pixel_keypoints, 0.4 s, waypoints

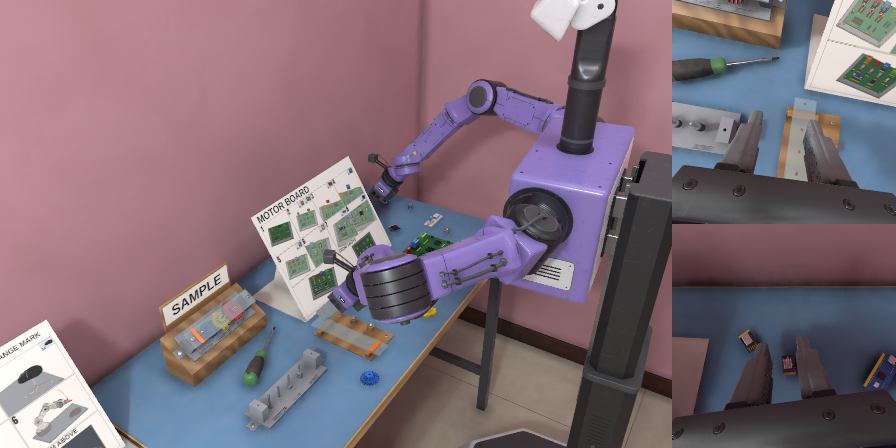R 97 -70 1945, -57 54 62, 39 -49 78, 28. L -13 191 1371, -49 49 72, 57 -44 69, 45. Base. Camera 987, -4 -86 -51

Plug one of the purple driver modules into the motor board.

R551442503527478507531470502 L520589500501611500485634500 B500500500
